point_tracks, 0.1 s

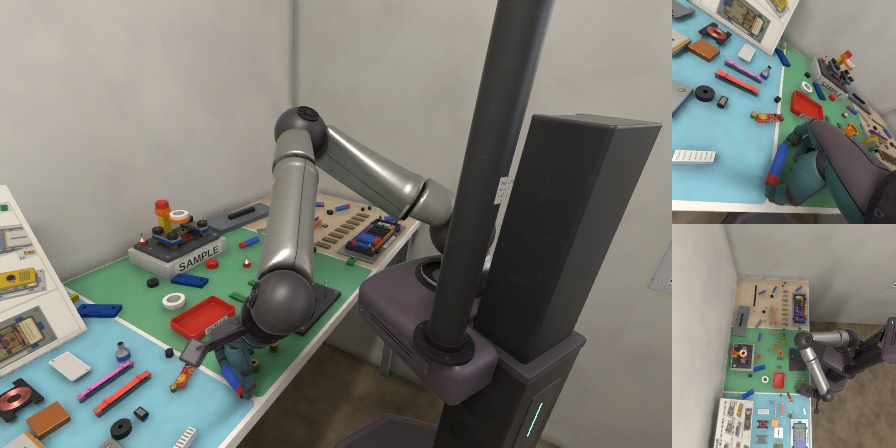R -167 249 563, -6 91 41, -69 -33 64, 41, tips 15 8 125, 15 83 126, 6 44 71, -10 40 63, -21 39 57. Base. Camera 487, 6 -91 -41
0: (228.8, 316.1, 0.514)
1: (243.2, 386.4, 0.543)
2: (224.6, 363.5, 0.582)
3: (0.015, 0.008, 0.125)
4: (0.015, 0.083, 0.126)
5: (0.006, 0.044, 0.071)
6: (-0.010, 0.040, 0.063)
7: (-0.021, 0.039, 0.057)
base: (0.000, 0.000, 0.000)

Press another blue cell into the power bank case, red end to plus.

0: (227.4, 300.9, 0.508)
1: (239.8, 369.9, 0.542)
2: (225.5, 353.3, 0.571)
3: (0.016, 0.019, 0.124)
4: (0.016, 0.073, 0.124)
5: (0.006, 0.044, 0.068)
6: (-0.010, 0.040, 0.060)
7: (-0.020, 0.039, 0.056)
